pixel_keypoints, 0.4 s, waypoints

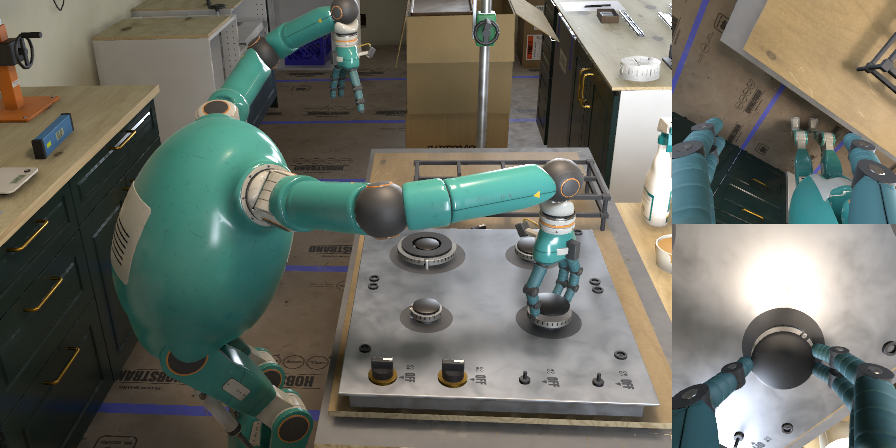R 383 136 1384, 5 89 45, 77 -32 55, 62, tips 0 -41 145, 12 37 146, -12 38 146. L 33 -330 2049, 5 89 46, 42 40 -82, 126, tips 0 75 145, 12 -74 147, -12 -74 147. Base. Camera 868, -5 -89 -45

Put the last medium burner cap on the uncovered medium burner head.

R719527495701624501724602495t500516498i500487498m500485498 L509247500 B500500500
